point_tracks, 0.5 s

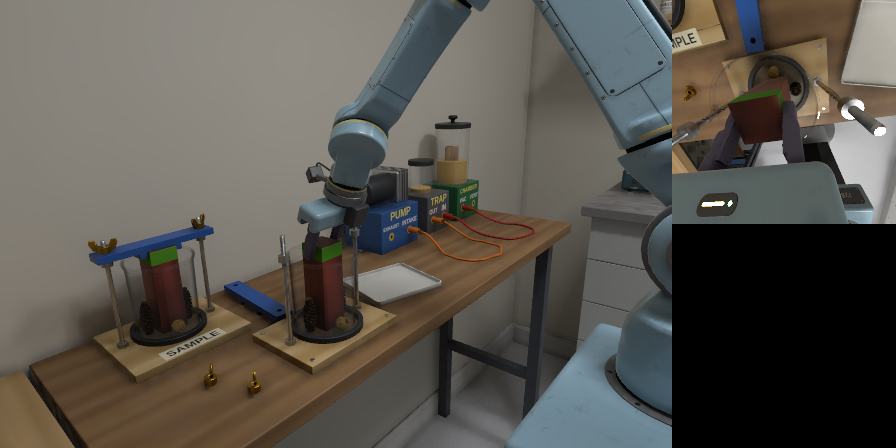R -7 33 773, -22 84 50, 68 -24 69, 46. Base. Camera 406, -4 -96 -28
0: (347.1, 179.9, 0.713)
1: (316.9, 247.7, 0.750)
2: (343.9, 237.4, 0.796)
base: (0.000, 0.000, 0.000)

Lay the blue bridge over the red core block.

0: (347.3, 179.8, 0.712)
1: (314.3, 248.7, 0.746)
2: (346.3, 236.5, 0.800)
